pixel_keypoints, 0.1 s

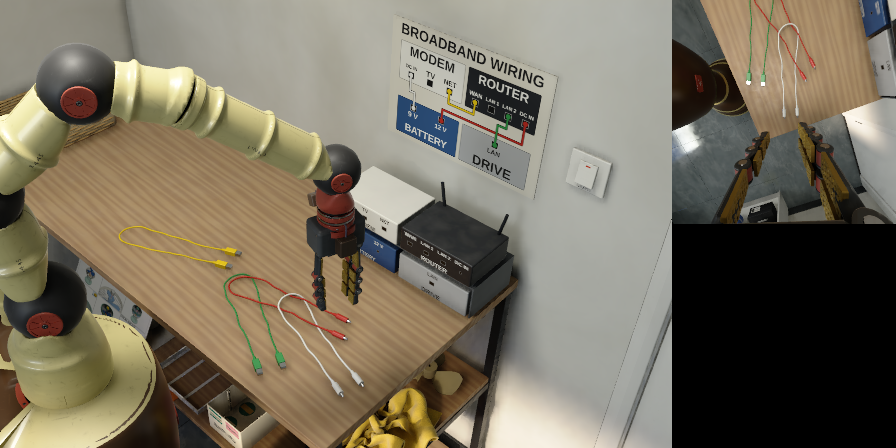R -1 129 1462, 0 78 63, 88 -30 37, 46. Camera 1277, 0 -78 -62

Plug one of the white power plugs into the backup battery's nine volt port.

R499543509
